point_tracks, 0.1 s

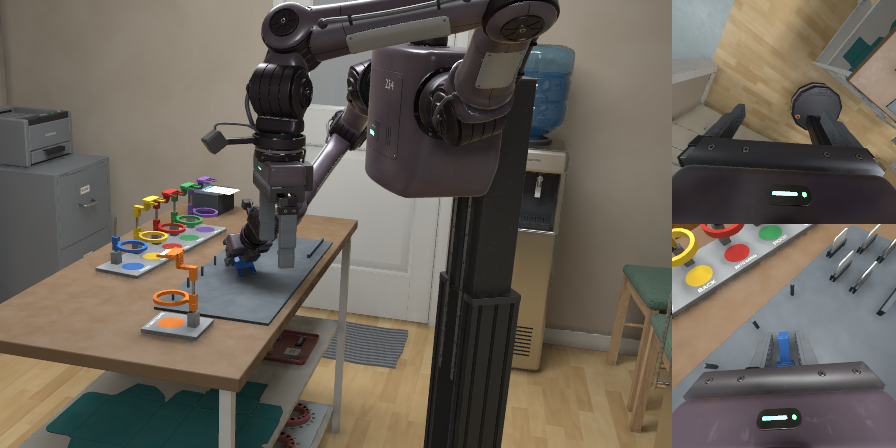R -263 93 1895, -44 46 77, 83 -11 54, 31. L -82 28 992, -5 96 28, -29 -28 91, 110. Base. Camera 661, 5 -96 -28
0: (250.4, 238.0, 1.803)
1: (225.4, 260.0, 1.881)
2: (243.1, 257.3, 1.909)
10: (277.6, 157.1, 0.959)
11: (265.3, 229.6, 1.052)
12: (286.0, 259.0, 0.933)
base: (0.000, 0.000, 0.000)

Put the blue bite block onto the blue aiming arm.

0: (250.3, 237.8, 1.803)
1: (230.5, 259.0, 1.889)
2: (237.4, 258.0, 1.900)
10: (277.5, 157.2, 0.958)
11: (265.2, 229.7, 1.051)
12: (285.9, 259.1, 0.933)
